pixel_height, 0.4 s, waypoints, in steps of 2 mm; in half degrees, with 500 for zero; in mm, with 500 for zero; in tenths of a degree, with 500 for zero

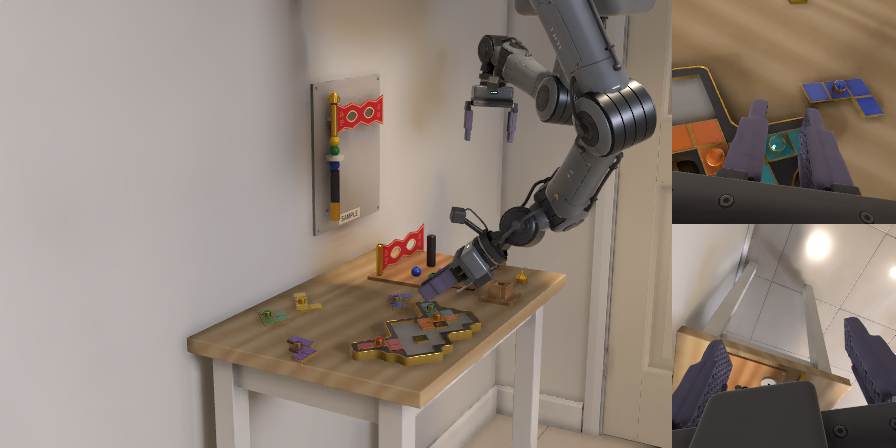R 371 327 2202, -6 100 -6, 100 6 1, 94. L 166 520 1596, -77 61 19, 25 0 97, 28. Base. Camera 1333, 0 24 97, 100 1 0

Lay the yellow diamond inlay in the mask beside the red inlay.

R488136503 L348268421499548499502 B500500500
